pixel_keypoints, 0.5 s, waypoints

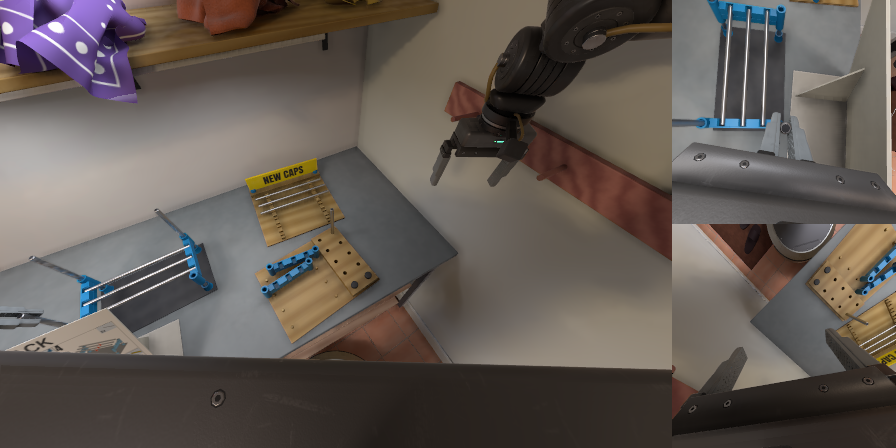R 265 -93 471, 0 57 82, -100 -2 1, 110. L -687 213 517, 47 34 81, 36 76 -53, 11. Base. Head 1 54. Camera 774, 0 -57 -82

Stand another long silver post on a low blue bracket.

R659352500657432500594431500 L118638502193657490202621514
